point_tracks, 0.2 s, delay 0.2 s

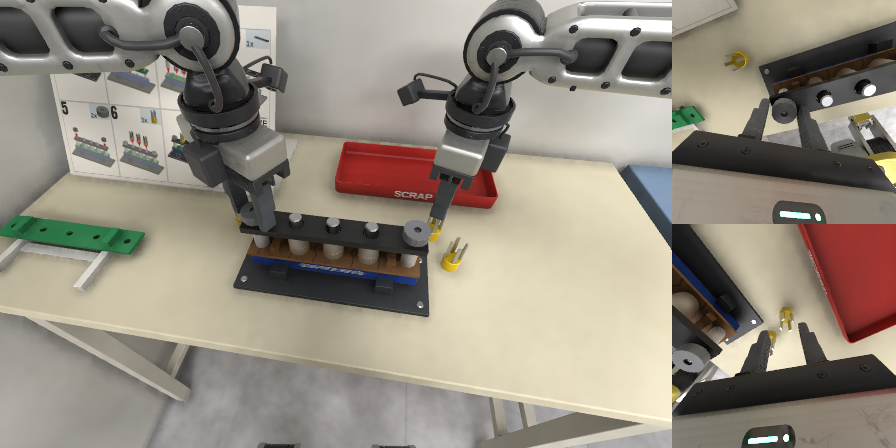R 156 -35 442, 0 65 76, 47 -67 57, 40. L -105 -16 384, 0 66 75, 78 47 -41, 40. Base. Head 1 49. Camera 1250, 0 -65 -76
0: (470.8, 124.6, 0.351)
1: (437.1, 212.1, 0.425)
2: (448.0, 186.2, 0.459)
10: (226.7, 124.5, 0.294)
11: (268.3, 221.4, 0.372)
12: (236.7, 199.6, 0.397)
base: (0.000, 0.000, 0.000)
head: (0.014, 0.857)

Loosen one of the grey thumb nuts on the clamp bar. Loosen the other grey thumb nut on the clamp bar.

0: (473.5, 100.5, 0.301)
1: (419.0, 192.2, 0.389)
2: (463.5, 187.5, 0.395)
10: (226.7, 124.6, 0.294)
11: (268.3, 221.4, 0.372)
12: (236.7, 199.7, 0.397)
